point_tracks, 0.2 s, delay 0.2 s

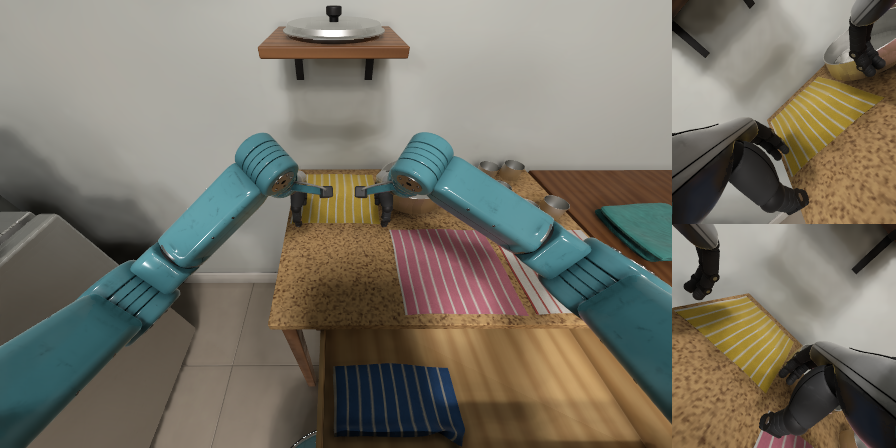R 109 -32 557, 0 68 74, 0 -74 68, 56, tips 15 11 125, 21 82 126, 4 82 126. L -85 -31 556, 0 67 74, 1 74 -67, 56, tips 15 -11 124, 21 -82 126, 4 -83 125. Base. Head 0 47. Camera 1256, 0 -68 -73
0: (389.7, 166.4, 0.469)
1: (383.4, 221.4, 0.531)
2: (379.1, 199.0, 0.583)
3: (0.015, 0.011, 0.125)
4: (0.021, 0.082, 0.126)
5: (0.004, 0.082, 0.126)
10: (292.2, 166.5, 0.468)
11: (297.4, 221.6, 0.531)
12: (300.4, 199.0, 0.582)
13: (0.015, -0.011, 0.124)
14: (0.021, -0.082, 0.126)
15: (0.004, -0.083, 0.125)
base: (0.000, 0.000, 0.000)
head: (0.000, 0.819)

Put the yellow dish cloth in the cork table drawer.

0: (378.3, 158.7, 0.523)
1: (373.7, 209.7, 0.585)
2: (370.5, 189.4, 0.638)
4: (0.021, 0.084, 0.126)
5: (0.004, 0.083, 0.126)
10: (291.4, 158.8, 0.522)
11: (296.3, 209.8, 0.585)
12: (299.2, 189.4, 0.637)
13: (0.015, -0.010, 0.124)
14: (0.021, -0.084, 0.126)
head: (0.000, 0.822)
